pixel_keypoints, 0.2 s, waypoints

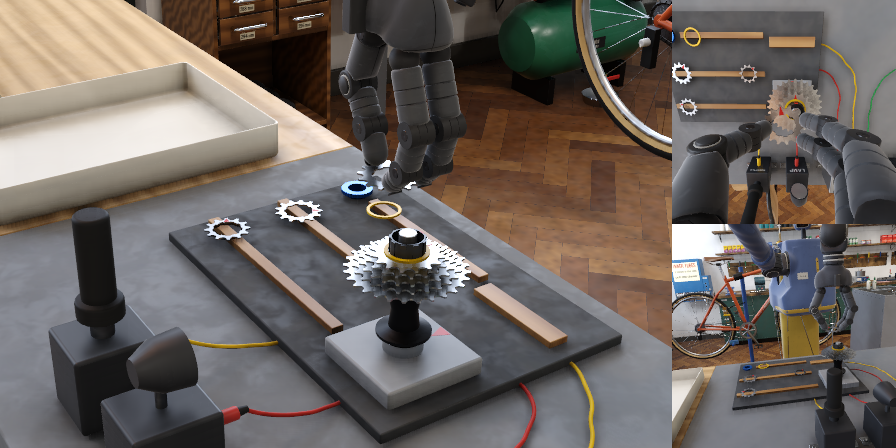R 49 -61 969, -1 88 48, 49 42 -76, 33, tips 0 -27 176, 15 29 178, -15 28 178. Camera 630, 1 -88 -47

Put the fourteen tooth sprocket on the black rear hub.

R576289509561463503579491512t500509497i500494498m500493498
